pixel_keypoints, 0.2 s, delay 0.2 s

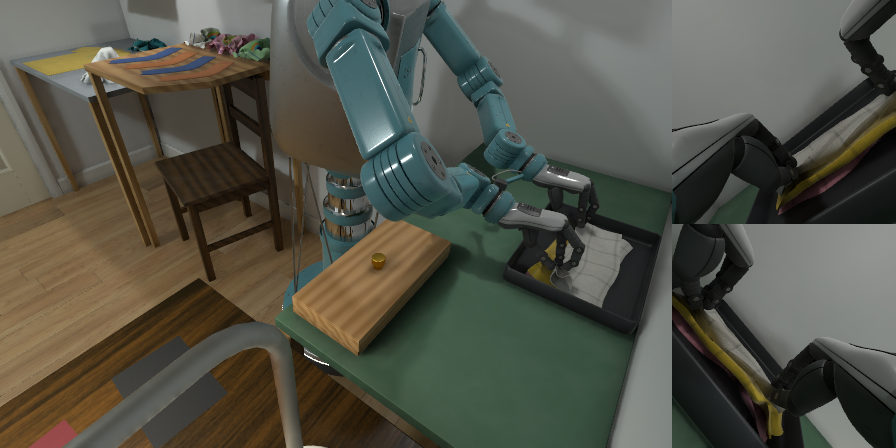R 415 72 740, 42 88 22, 74 -19 -64, 3, tips 13 36 123, 22 47 125, 4 62 124. L 522 -5 842, 42 88 22, -69 16 70, 0, tips 13 -34 124, 20 -47 124, 4 -47 124. Base. Camera 552, -1 -80 -60

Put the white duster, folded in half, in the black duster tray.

R699471500703559513735552486t502486501i499525500m500509502 L726419500728498514756492486t502512500i500475502m500477501
